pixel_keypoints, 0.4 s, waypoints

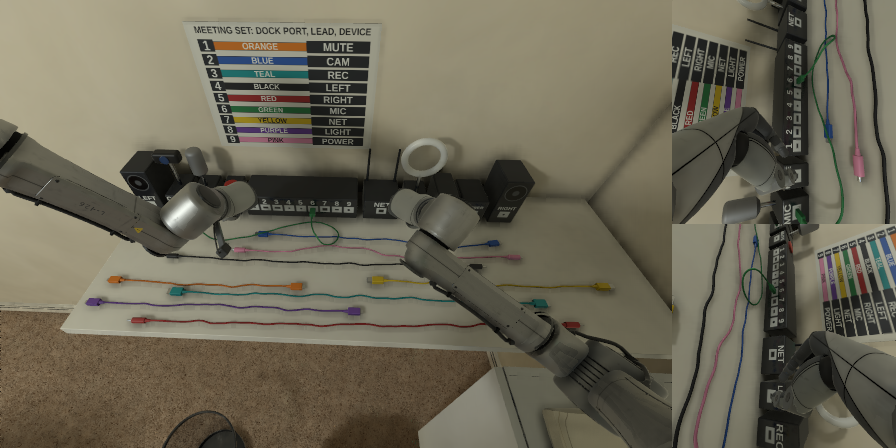R 186 -14 735, 41 17 89, -73 -53 44, 7, tips 16 34 134, 17 68 135, 7 47 80, -11 44 71. L -250 -32 747, -44 19 88, -70 54 -47, 10, tips 16 -32 134, 17 -70 135, 7 -47 80, -11 -43 71. Base. Head 0 47. Camera 631, 0 -68 -73

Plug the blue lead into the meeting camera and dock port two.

R624461535644499493634485507t500500500i500501500m500500500r500500500 L458446542431487499437472513t500501500i500500500m500500499r500500500 B500500500 E500500
